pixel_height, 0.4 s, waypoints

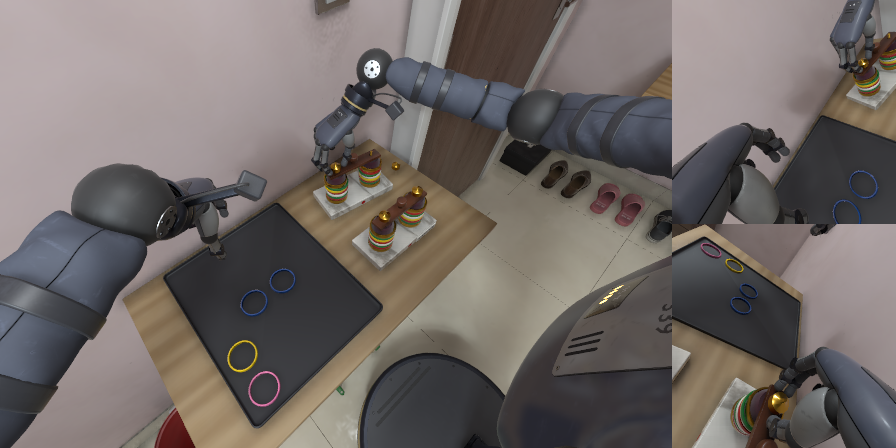R -16 513 531, 1 100 1, -87 1 -48, 29, tips 15 25 124, 23 69 125, 6 69 125, -10 41 64, -22 40 58. L -198 393 265, 0 100 0, 27 0 -96, 64, tips 15 -7 124, 24 -86 126, 6 -86 126, -10 -40 66, -21 -38 59. Base. Camera 645, -3 82 57, 100 3 0

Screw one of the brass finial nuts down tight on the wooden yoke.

R335165132499441500501t500500500i500500500m500500500r500500502l501500502 L218230252500500500499t500500500i500500500m500500500r500500500l501500499 B500500500
